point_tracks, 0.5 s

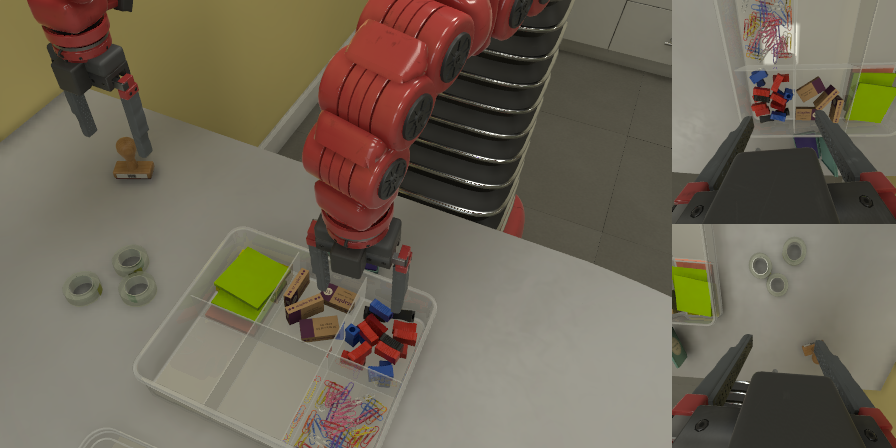R -289 -115 812, -1 65 76, -90 -34 28, 80. L 28 79 730, 5 58 81, -94 -26 24, 80. Camera 736, 1 -65 -76
0: (87.3, 57.6, 0.721)
1: (145.8, 146.9, 0.799)
2: (84.5, 124.3, 0.826)
10: (357.1, 232.0, 0.632)
11: (319.3, 278.3, 0.742)
12: (399.7, 302.3, 0.718)

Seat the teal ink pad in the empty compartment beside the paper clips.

0: (87.3, 57.7, 0.721)
1: (145.8, 147.0, 0.799)
2: (84.5, 124.4, 0.826)
10: (301.6, 200.7, 0.695)
11: (283.4, 250.9, 0.806)
12: (357.0, 264.0, 0.778)
